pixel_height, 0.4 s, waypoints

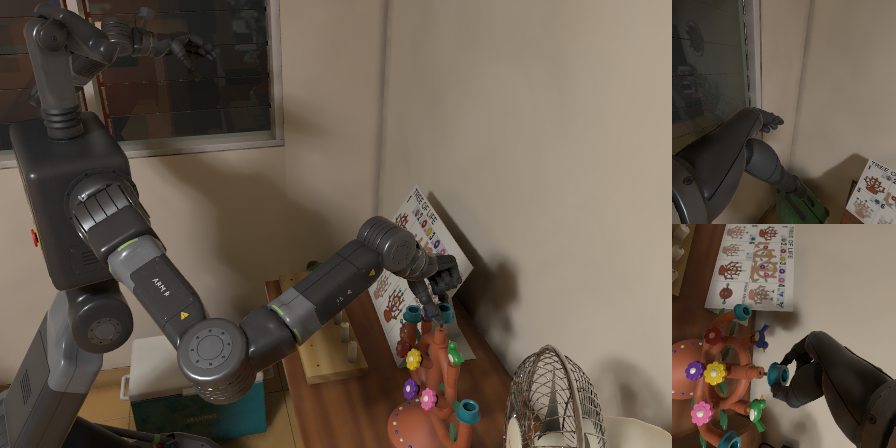R 196 654 856, 46 87 -18, 36 0 93, 16, tips 15 24 124, 15 65 126, 7 45 62, -10 42 56, -22 42 51. L -329 395 1535, 75 66 0, -28 31 -91, 96, tips 15 12 123, 21 -106 124, 4 -106 125, -13 -107 122, -28 -104 102. Base. Camera 971, 0 49 87, 100 -1 0

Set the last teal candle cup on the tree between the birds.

R442311309500500503485t501508499i502491497m500499501r500500501l500500500 L205063577500500500500 B500500500
